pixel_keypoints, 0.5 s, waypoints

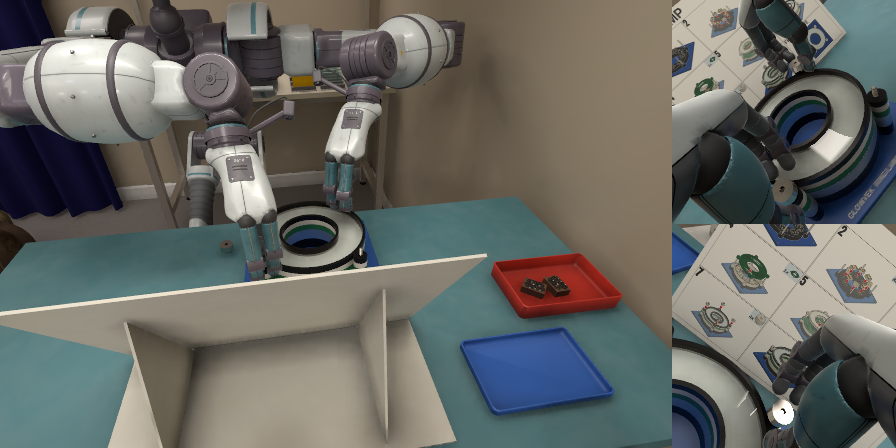R -115 48 593, 0 81 58, 27 56 -78, 37, tips 21 29 153, 34 87 155, 9 87 154. L 16 -58 734, 2 81 58, 22 -57 79, 37, tips 22 -29 153, 34 -87 154, 9 -87 154. Base. Camera 482, -2 -81 -59

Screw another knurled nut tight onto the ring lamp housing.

R409459459415544463426578466t500499500i500499500m500499500 L508350483511429488504454481t500501500i500500500m499499500 B500500500
